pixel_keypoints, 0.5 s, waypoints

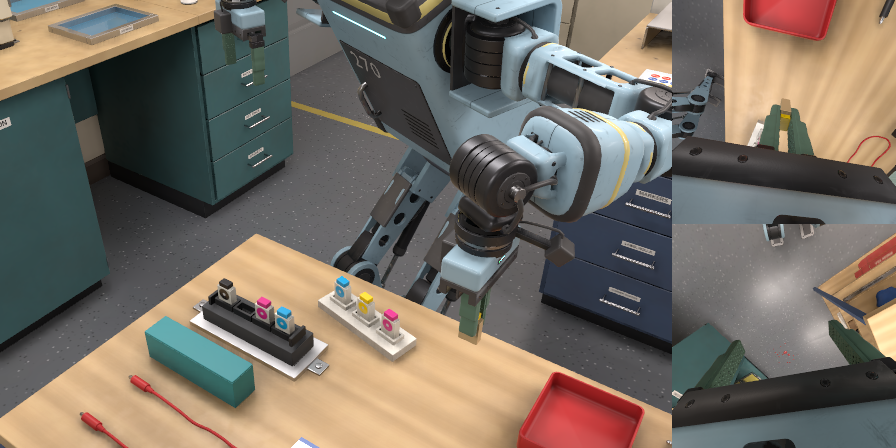R -175 -297 1340, 0 82 57, 53 48 -70, 110. L 169 119 870, 1 82 57, -59 47 -66, 11. Camera 724, 0 -82 -57

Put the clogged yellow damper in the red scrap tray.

R403172500393250500423283500 L772587454748711462753697454
